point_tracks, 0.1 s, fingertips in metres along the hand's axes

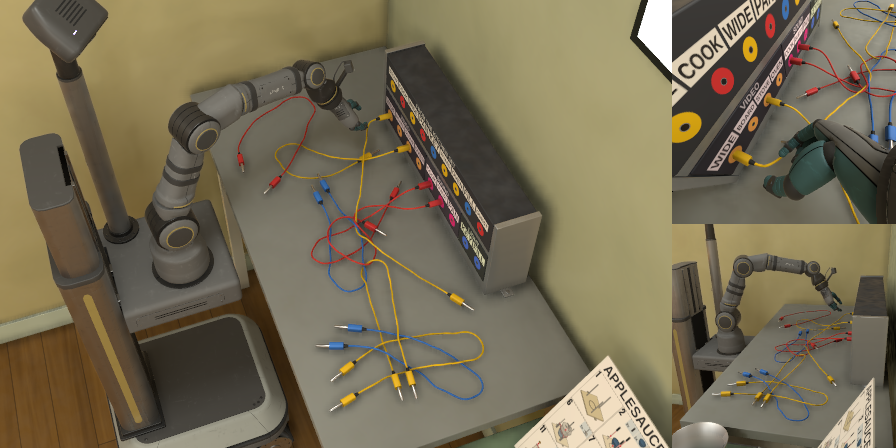R 63 -266 2145, 42 -11 90, 35 93 -5, 18, tips 12 18 104, 13 61 105, 5 36 62. Base. Camera 1580, -2 -64 -77
0: (340.4, 114.8, 2.037)
1: (357.7, 107.8, 2.146)
2: (363.2, 122.2, 2.144)
3 thumb: (0.012, 0.018, 0.104)
4 index: (0.013, 0.061, 0.105)
5 middle: (0.005, 0.036, 0.062)
base: (0.000, 0.000, 0.000)

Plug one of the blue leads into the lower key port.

0: (341.0, 123.5, 2.005)
1: (349.1, 117.7, 2.122)
2: (358.2, 130.4, 2.119)
5 middle: (0.006, 0.036, 0.062)
